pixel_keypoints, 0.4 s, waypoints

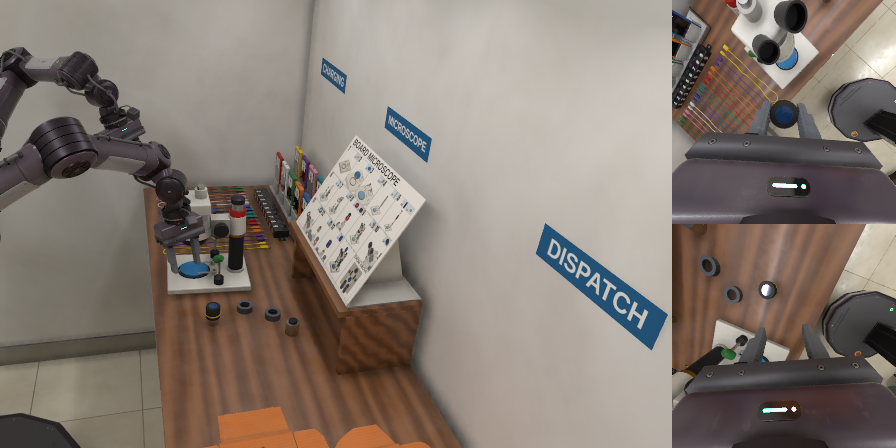R -376 99 1438, 5 90 42, -74 32 -60, 52. L -540 -157 1560, 29 85 44, -57 52 -64, 36. Base. Camera 942, 11 -89 -45

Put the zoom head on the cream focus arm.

R351531521373582522360604510 L279351492302414497315401474 B500500500
